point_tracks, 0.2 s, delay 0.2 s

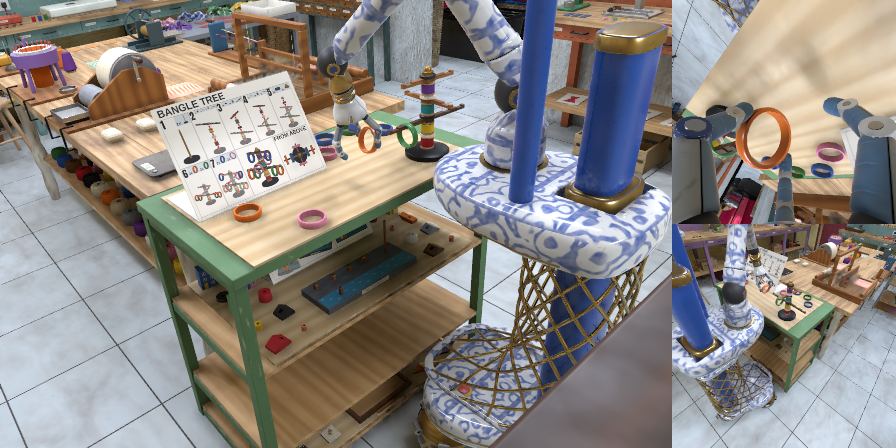R 68 -217 1501, 30 67 68, -87 -10 49, 87, tips 0 -47 147, 50 29 147, -42 26 147. Base. Camera 1560, -7 -86 -51
0: (347.3, 105.9, 1.419)
1: (378.1, 142.7, 1.475)
2: (342.8, 141.4, 1.527)
3: (0.000, -0.047, 0.147)
4: (0.050, 0.029, 0.147)
5: (-0.042, 0.026, 0.147)
base: (0.000, 0.000, 0.000)

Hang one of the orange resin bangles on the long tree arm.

0: (353.9, 109.5, 1.446)
1: (385.5, 141.9, 1.503)
2: (355.4, 144.8, 1.548)
3: (0.000, -0.041, 0.146)
4: (0.051, 0.028, 0.147)
5: (-0.036, 0.019, 0.147)
